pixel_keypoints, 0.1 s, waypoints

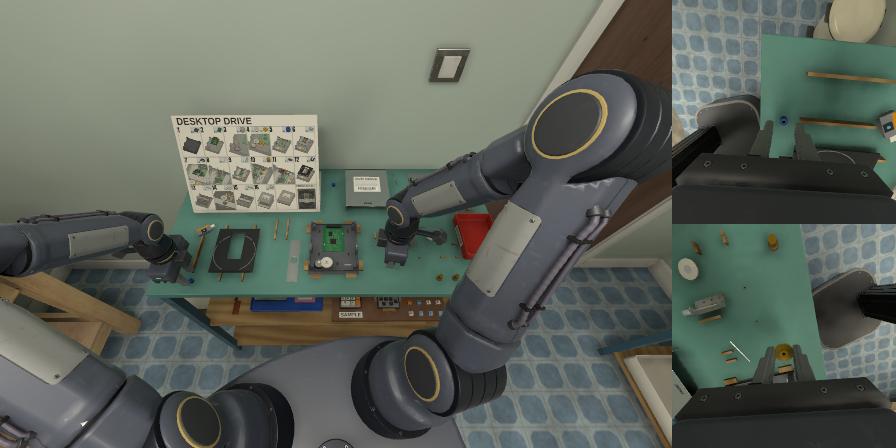R 145 93 729, 0 58 82, -17 80 -57, 25. L -406 140 743, 0 58 81, 0 -81 58, 30. Base. Head -15 54. Camera 724, 0 -58 -81

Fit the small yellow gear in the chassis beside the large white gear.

R545510508540543497539553515 L328543500354563500348589500 B500500500 E504500
